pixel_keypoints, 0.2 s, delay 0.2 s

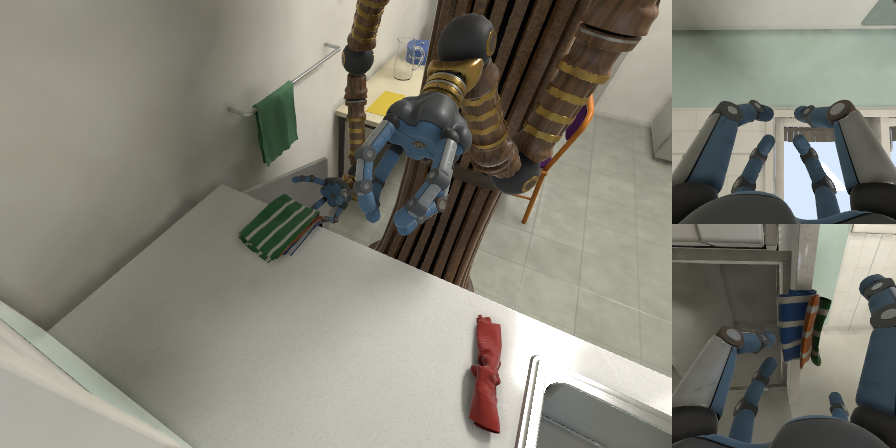R -71 -43 1176, -56 55 -61, -54 -81 -23, 138, tips 0 -30 179, 128 0 169, 0 128 169, -29 0 179. L 73 -16 473, -43 89 -13, 79 44 43, 48, tips 0 34 179, 34 0 179, 0 -34 179, -33 0 179. Camera 1701, 0 -67 -75

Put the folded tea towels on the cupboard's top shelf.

R495460489488516490461457487t500500500i500500500m500500500r500500500 L585371500567496498534465502t500500500i500500500m500499500r499500500
